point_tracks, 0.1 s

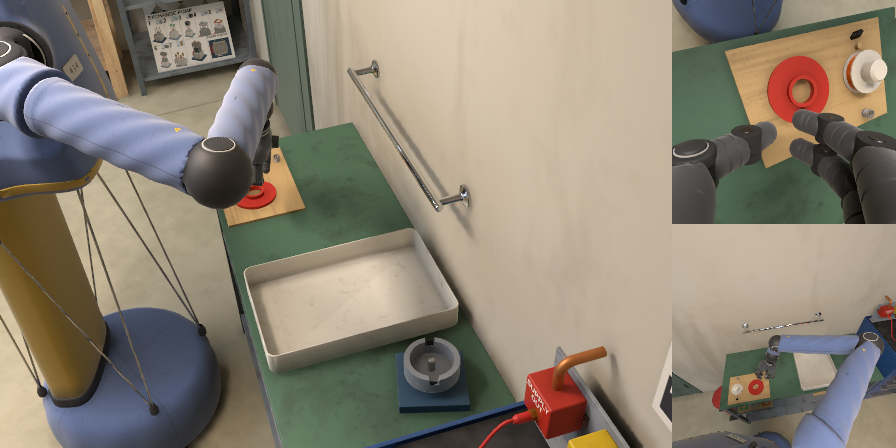R -195 -131 1968, -6 51 86, 4 -86 51, 13, tips 0 -18 176, 15 17 178, -15 17 178. Base. Camera 1281, -7 -77 -64
0: (257.3, 143.8, 1.865)
1: (257.9, 177.0, 1.960)
2: (259.0, 166.4, 1.976)
3: (0.000, -0.018, 0.176)
4: (0.015, 0.017, 0.178)
5: (-0.015, 0.017, 0.178)
base: (0.000, 0.000, 0.000)

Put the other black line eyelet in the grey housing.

0: (252.1, 137.7, 1.911)
1: (246.8, 169.1, 2.006)
2: (247.5, 158.5, 2.022)
5: (-0.015, 0.016, 0.177)
